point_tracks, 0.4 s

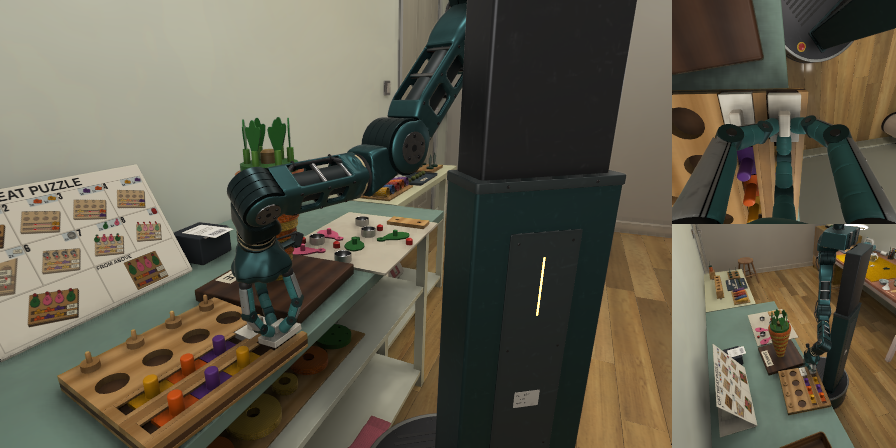R -103 169 697, 15 95 28, 41 20 -89, 10, tips 0 -14 152, 13 8 152, -10 6 152. Base. Camera 1185, -3 -95 -30
0: (259.0, 257.3, 0.663)
1: (270.7, 320.0, 0.710)
2: (275.8, 327.5, 0.683)
3: (0.000, -0.014, 0.152)
4: (0.013, 0.008, 0.152)
5: (-0.010, 0.006, 0.152)
base: (0.000, 0.000, 0.000)

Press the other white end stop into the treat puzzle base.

0: (261.1, 262.0, 0.663)
1: (270.1, 325.1, 0.708)
2: (273.4, 330.5, 0.690)
3: (0.001, -0.002, 0.146)
4: (0.000, -0.006, 0.143)
5: (-0.005, 0.003, 0.149)
